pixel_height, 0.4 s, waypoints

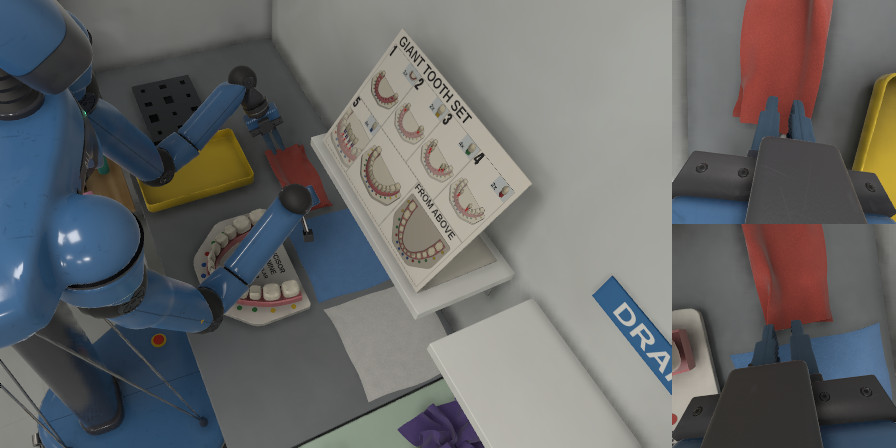R 34 1191 907, 9 81 58, 86 -36 37, 17. L -43 1191 1105, 43 88 -20, -86 34 -37, 15. Base. Camera 1252, 9 81 58, 99 -10 0

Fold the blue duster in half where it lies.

R334244052492500509526 L305181052490500507528 B500500500
